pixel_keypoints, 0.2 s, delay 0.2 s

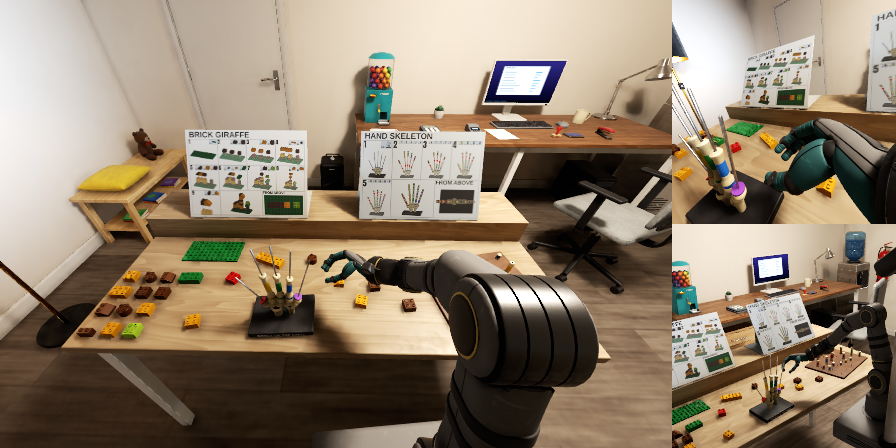R -20 125 659, -83 51 25, -17 -64 75, 25, tips 12 21 105, 20 58 105, 5 59 105. Base. Camera 1415, 0 -79 -62

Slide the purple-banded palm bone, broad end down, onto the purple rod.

R572525542536571555532549562t500500500i500500500m500500500 B500500500
